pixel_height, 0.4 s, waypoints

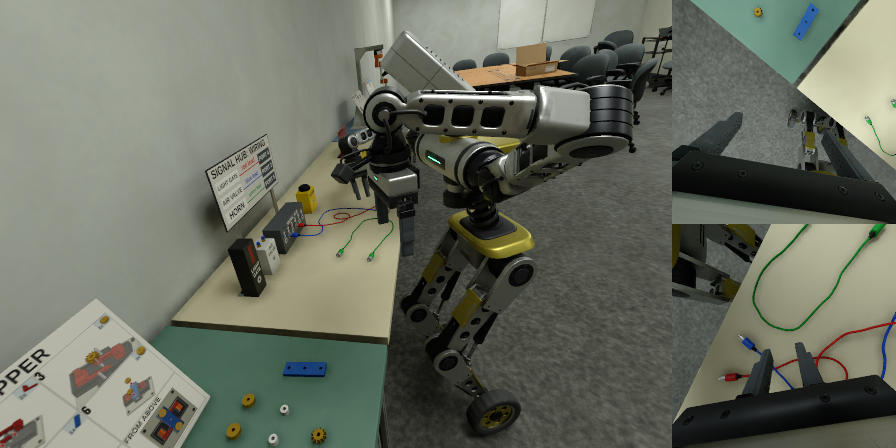R 34 506 1177, 15 94 -31, -89 0 -45, 32. L 62 293 502, 0 100 0, -20 0 98, 110. Base. Camera 599, -7 46 88, 99 14 0

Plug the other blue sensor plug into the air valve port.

R376195072500439500500 L393231306 B500500500
